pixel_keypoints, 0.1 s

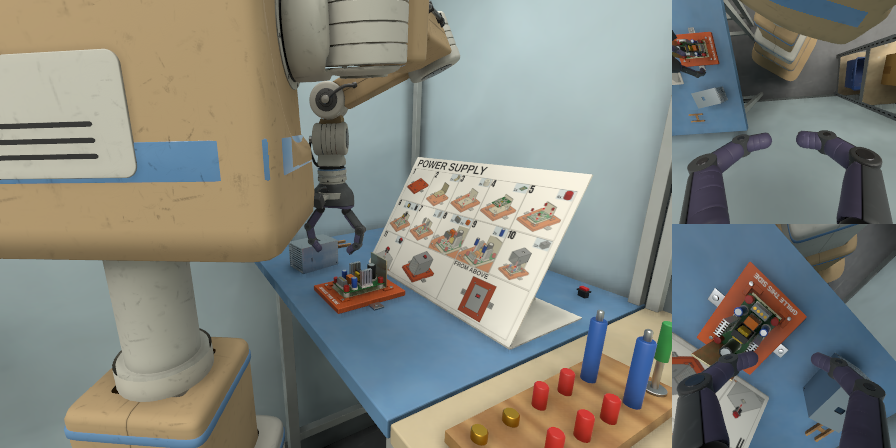R -3 55 778, 3 96 27, -92 -8 39, 59, tips 0 -37 138, 0 39 142. L -361 -254 663, 2 96 27, -91 13 -39, 25, tips 0 21 130, 0 -20 130. Base. Camera 350, -3 -96 -27

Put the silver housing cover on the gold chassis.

R491448521514526537471527504t500490507i500509505 L296189500296296502319296498t500501500i500500500 B500500500
